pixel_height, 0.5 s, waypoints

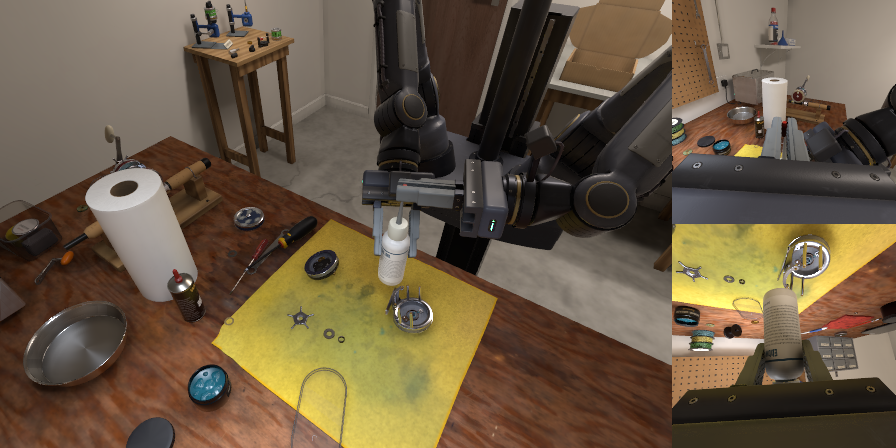R 92 430 396, -6 60 -80, 100 0 -8, 42. L 94 314 396, -96 8 25, 25 5 97, 6. Base. Camera 594, 0 69 73, 100 0 0

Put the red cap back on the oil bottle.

R394246168499500501494 L404202259501500498494 B500500500
